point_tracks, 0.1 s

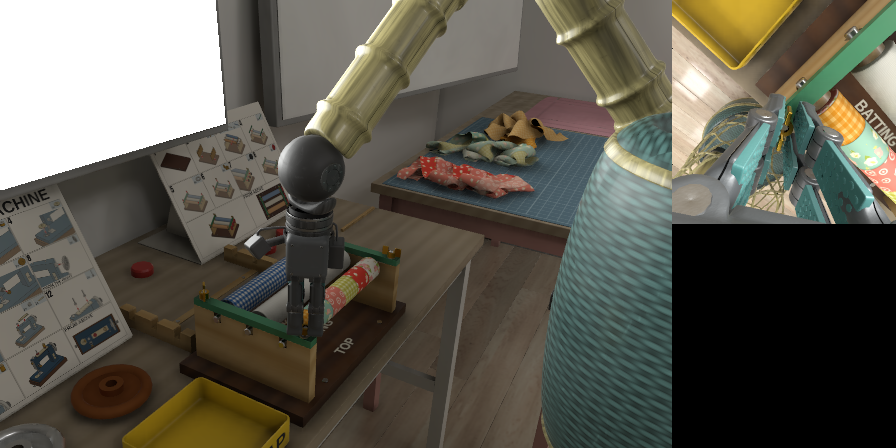R -44 139 889, -5 91 41, 2 -41 91, 11. Base. Camera 1394, 4 -91 -41
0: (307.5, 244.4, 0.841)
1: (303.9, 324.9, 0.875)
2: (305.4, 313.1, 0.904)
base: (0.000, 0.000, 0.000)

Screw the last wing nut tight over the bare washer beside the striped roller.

0: (307.6, 246.0, 0.841)
1: (302.8, 332.5, 0.862)
2: (308.0, 308.8, 0.918)
